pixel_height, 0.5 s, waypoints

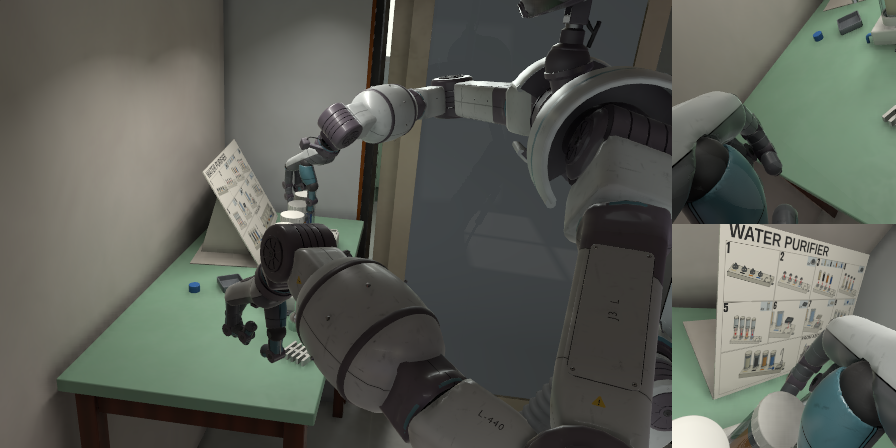R -69 463 1403, -2 100 -3, -61 1 79, 32, tips 13 23 152, 24 94 155, 9 56 79. L -105 529 809, 0 100 0, 74 0 -67, 18, tips 24 -31 133, 25 -86 136, 9 -54 93. Base. Camera 663, 2 34 94, 100 -6 0

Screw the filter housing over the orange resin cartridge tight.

R298202200500496500485t507529494i502471493m500500500 L253350134500500500501t500500500i500501499m500500500 B500500500
